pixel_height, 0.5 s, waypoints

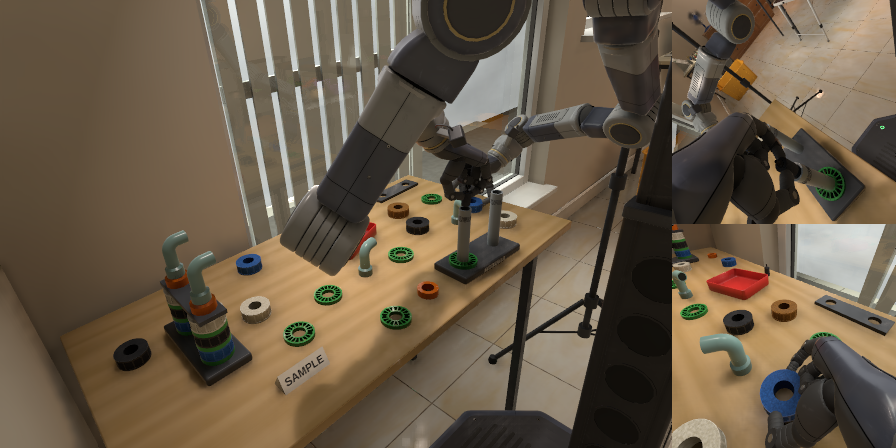R 312 517 1036, -20 80 -57, -94 0 33, 32, tips 15 15 112, 16 78 113, 6 45 62, -10 43 56, -22 42 50. L 219 369 765, 1 100 4, -94 2 -35, 5, tips 18 -32 106, 18 -59 108, 6 -45 63, -10 -43 56, -22 -42 51. Base. Camera 534, -4 46 89, 100 9 0

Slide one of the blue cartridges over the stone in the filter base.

R470203017500500500485t500508499i500492498m500500500r500500500l501499500 L465200161500500500495t500497498i501506497m500501500r500501500l501501501 B500500500
